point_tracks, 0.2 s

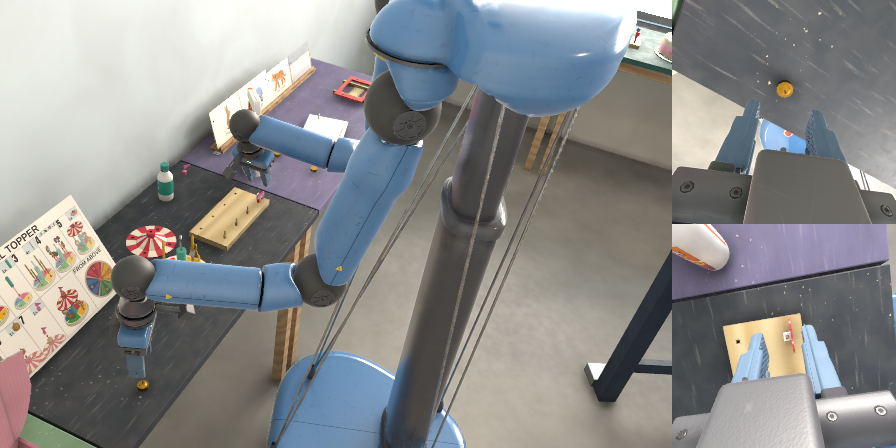R -203 -123 1790, 5 49 87, 92 32 -24, 34. L -373 259 1293, -14 75 64, 0 -65 76, 46. Base. Camera 1141, 12 -77 -62
0: (251.1, 149.9, 1.686)
1: (249.2, 173.4, 1.796)
2: (267.4, 179.7, 1.784)
10: (136.0, 317.1, 1.216)
11: (143.0, 345.4, 1.318)
12: (135.5, 373.1, 1.268)
base: (0.000, 0.000, 0.000)

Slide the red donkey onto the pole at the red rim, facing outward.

0: (251.7, 152.1, 1.693)
1: (250.0, 175.3, 1.804)
2: (268.0, 181.7, 1.791)
10: (136.0, 317.1, 1.216)
11: (143.0, 345.4, 1.318)
12: (135.5, 373.0, 1.268)
